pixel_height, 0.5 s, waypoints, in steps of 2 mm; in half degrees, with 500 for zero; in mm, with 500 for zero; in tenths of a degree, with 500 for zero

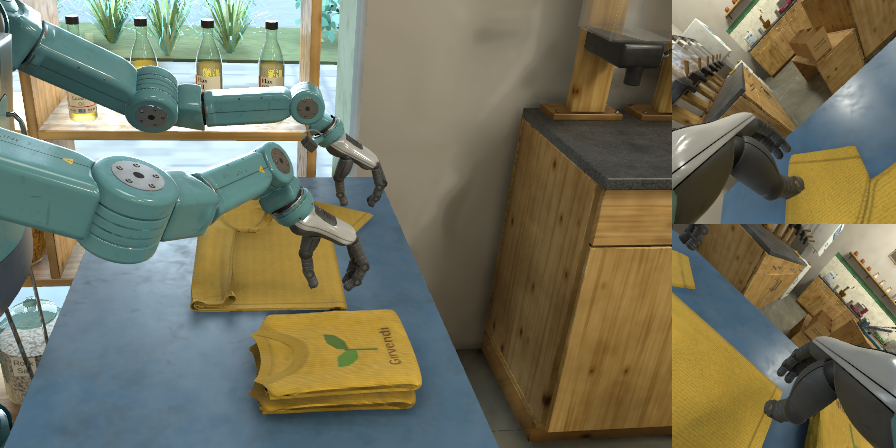R 19 576 952, 2 100 0, 99 -2 12, 39, tips 15 20 124, 21 74 126, 4 74 125. L 71 576 1265, 2 100 0, -99 2 -12, 39, tips 15 -20 124, 21 -74 125, 4 -74 125. Base. Camera 1417, 2 45 89, 100 -5 0

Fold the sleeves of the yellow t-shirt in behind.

R327291409500500500501t500500500i500500500m500500500 L356209408500500500501t500499500i500500500m500501500 B500500500
